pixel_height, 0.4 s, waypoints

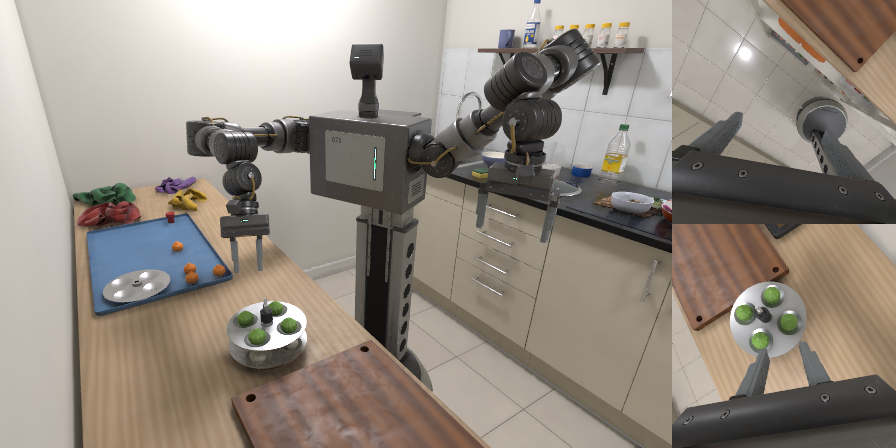R -206 468 835, 9 88 -47, -98 0 -20, 42. L 346 323 731, 0 100 0, -82 0 57, 110. Base. Camera 643, 0 39 92, 100 0 0

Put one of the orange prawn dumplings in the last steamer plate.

R229255139505545500500 L511227320 B500500500
